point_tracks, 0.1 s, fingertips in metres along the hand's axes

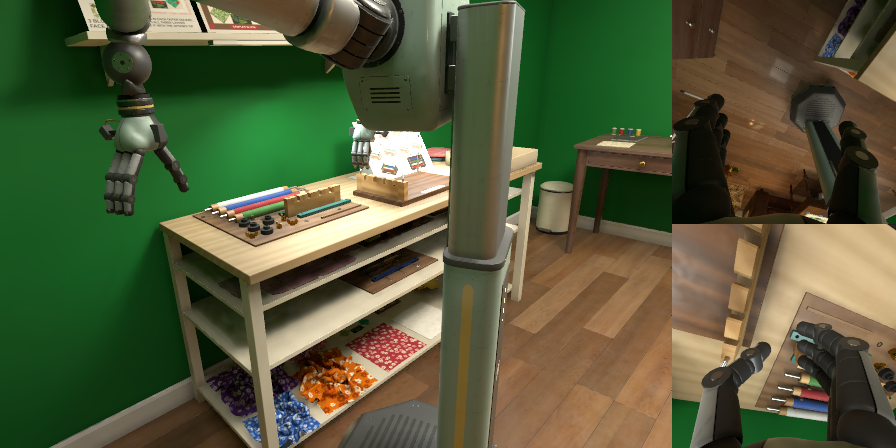R 105 -230 1638, 0 96 30, -38 27 -88, 30, tips 0 -25 145, 23 23 147, 0 23 147, -23 23 147. L -345 -56 818, 5 94 34, 45 -32 83, 126, tips 0 76 145, 23 -74 147, 0 -74 147, -23 -74 147. Base. Camera 503, -5 -94 -34
0: (363.5, 129.9, 1.603)
1: (364.9, 161.3, 1.660)
2: (360.6, 163.2, 1.616)
3 thumb: (0.000, -0.025, 0.145)
4 index: (0.023, 0.023, 0.147)
5 middle: (0.000, 0.023, 0.147)
6 ring: (-0.023, 0.023, 0.147)
10: (139.6, 129.3, 0.778)
11: (181.2, 184.1, 0.879)
12: (118.8, 204.6, 0.757)
13 thumb: (0.000, 0.076, 0.145)
14 index: (0.023, -0.074, 0.147)
15 middle: (0.000, -0.074, 0.147)
16 ring: (-0.023, -0.074, 0.147)
base: (0.000, 0.000, 0.000)

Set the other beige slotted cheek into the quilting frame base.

0: (349.0, 131.5, 1.589)
1: (349.8, 163.1, 1.647)
2: (349.1, 165.2, 1.599)
3 thumb: (0.000, -0.024, 0.145)
10: (139.6, 129.3, 0.777)
11: (181.2, 184.0, 0.879)
12: (118.8, 204.7, 0.757)
